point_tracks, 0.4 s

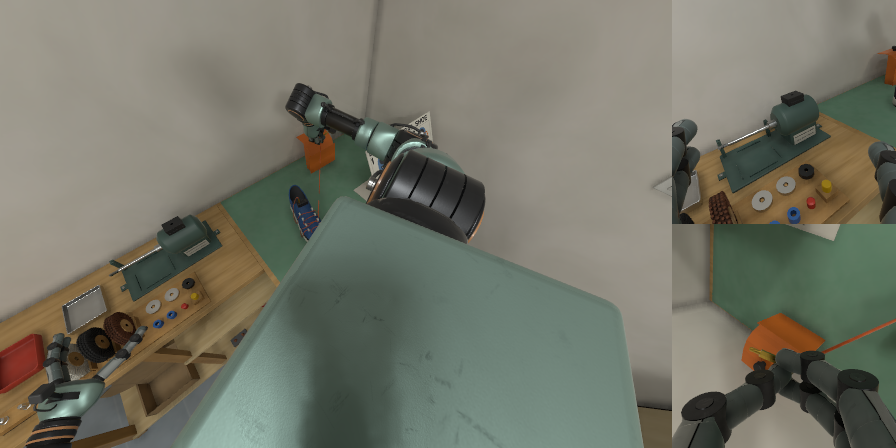R -58 -329 829, 14 -3 99, -36 93 8, 0, tips 0 -3 144, 12 2 146, -12 1 145. L -538 260 514, -20 -71 68, 97 -2 26, 126, tips 0 75 145, 12 -74 147, -12 -74 147. Base. Head -62 57. Camera 1649, 0 -54 -84
0: (311.5, 120.5, 0.710)
1: (320.4, 131.6, 0.828)
2: (318.5, 136.8, 0.830)
3: (0.000, -0.003, 0.144)
4: (0.012, 0.002, 0.146)
5: (-0.012, 0.001, 0.145)
10: (68.8, 401.6, 0.433)
11: (138.8, 331.7, 0.533)
12: (60.1, 341.3, 0.496)
13: (0.000, 0.075, 0.145)
14: (0.012, -0.074, 0.147)
15: (-0.012, -0.074, 0.147)
base: (0.000, 0.000, 0.000)
head: (-1.089, 0.998)

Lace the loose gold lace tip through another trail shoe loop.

0: (306.7, 87.8, 0.630)
1: (319.3, 96.0, 0.740)
2: (317.3, 102.4, 0.746)
3: (0.000, 0.013, 0.135)
4: (0.012, -0.010, 0.139)
5: (-0.012, -0.011, 0.139)
10: (68.9, 401.7, 0.432)
11: (138.8, 331.8, 0.533)
12: (60.1, 341.3, 0.495)
head: (-1.087, 0.999)
